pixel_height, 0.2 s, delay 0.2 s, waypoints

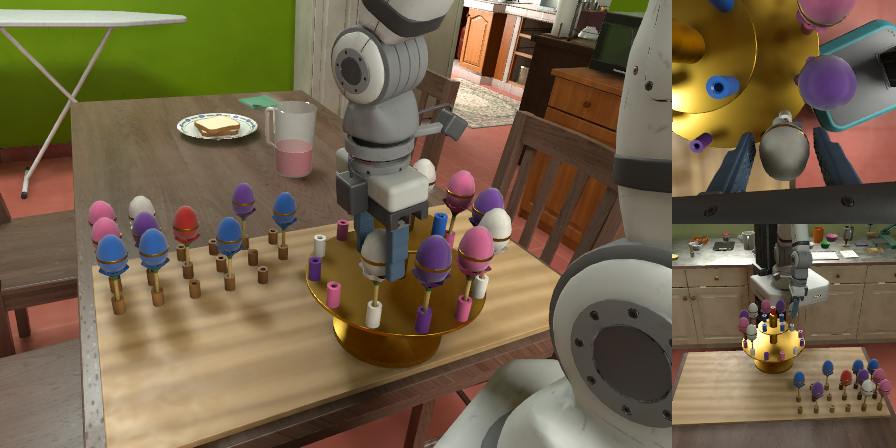R 72 314 487, 12 99 6, 48 0 -87, 52. Base. Camera 535, 3 49 87, 100 -7 0

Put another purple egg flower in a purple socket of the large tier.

R380197291500500500500 B500500500
